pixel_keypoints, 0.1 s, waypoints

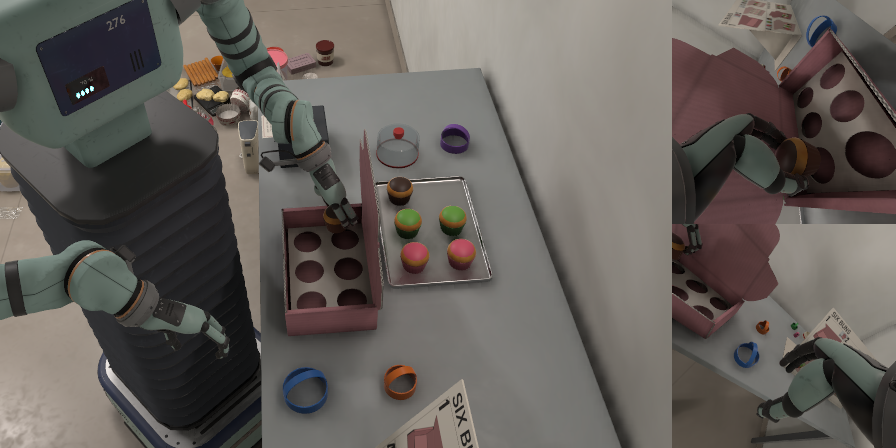R -202 178 1010, 9 67 74, 99 4 -16, 55, tips 13 5 105, 18 73 106, 3 73 106. L 6 -18 1302, 22 54 81, -56 -61 56, 41, tips 12 -9 105, 17 -64 105, 3 -63 105. Base. Camera 1880, -2 -66 -75

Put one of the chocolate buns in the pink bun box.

R341606501337676501389681500t500501500i500500500m500500500 L489431502496476499510498505t500493500i500504499m500502500 B500500500
